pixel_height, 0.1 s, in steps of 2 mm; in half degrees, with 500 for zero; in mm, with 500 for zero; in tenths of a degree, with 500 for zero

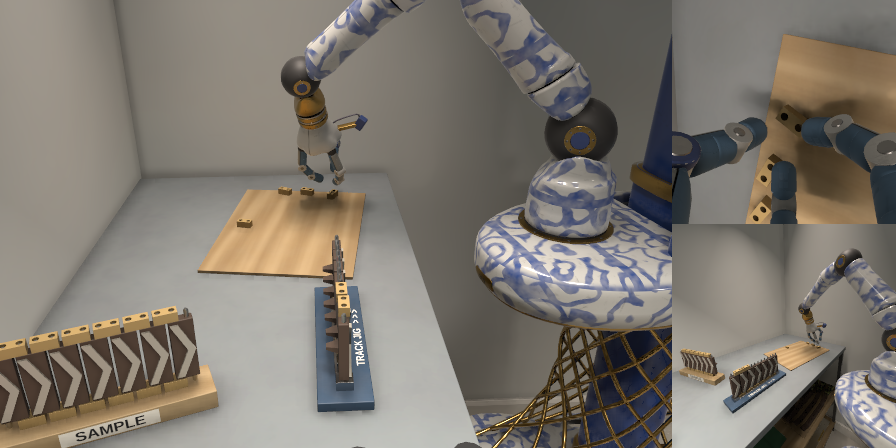R -18 459 1211, 19 90 39, -39 43 -82, 28, tips 0 -21 147, 19 11 147, -19 11 147. Base. Camera 1375, 0 43 90, 100 1 0

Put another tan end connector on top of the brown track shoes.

R329175455501501500500t500501500i499499500m500500500 B500500500
